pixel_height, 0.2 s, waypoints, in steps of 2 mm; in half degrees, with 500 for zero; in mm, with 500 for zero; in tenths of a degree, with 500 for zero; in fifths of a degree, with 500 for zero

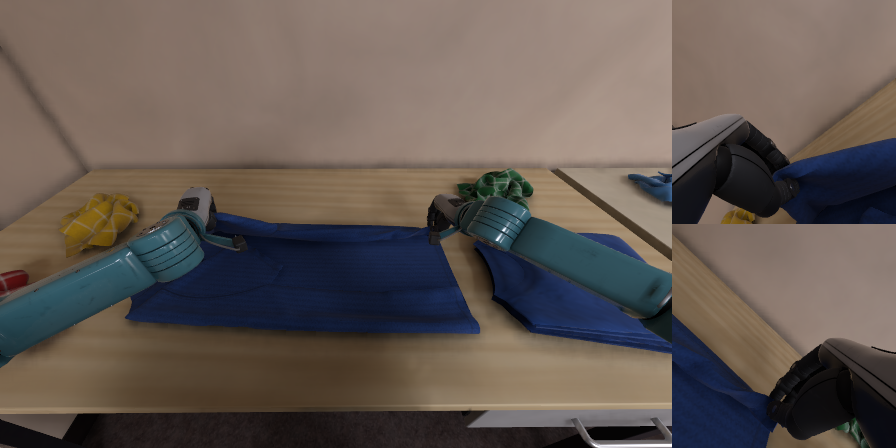R 240 407 474, 0 94 34, 0 -34 94, 0, tips 18 43 122, 21 57 125, 4 56 125. L -271 350 435, -17 83 54, 24 56 -79, 0, tips 15 -43 121, 19 -57 125, 4 -56 123. Base. Head 0 40. Camera 1241, 0 64 77, 100 0 0

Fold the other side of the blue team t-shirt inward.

R433229415500500500500t500518492i498484493m500493497 L211228437504494501500t503482492i501516493m501504498 B500500500
